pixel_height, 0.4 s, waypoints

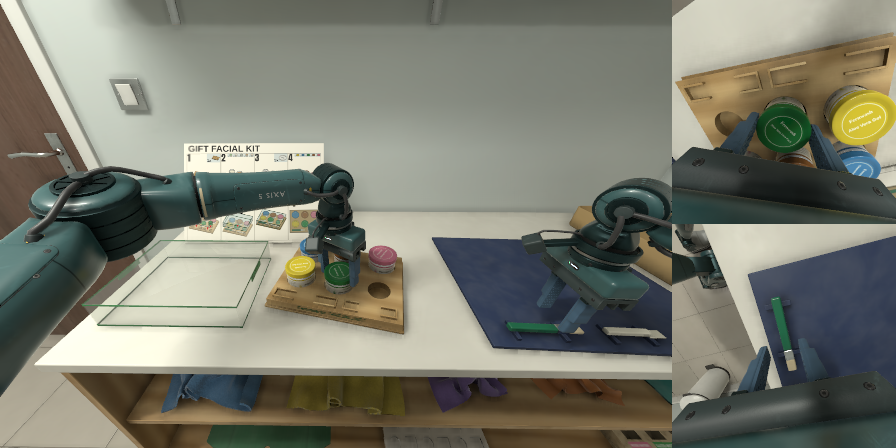R 386 335 279, 0 100 1, 4 -1 100, 40. L 7 347 396, 7 100 3, -80 4 60, 69. Base. Camera 400, 0 49 87, 100 0 0

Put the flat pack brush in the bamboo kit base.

R547322037500501500500 L339275043500502500489 B500500500
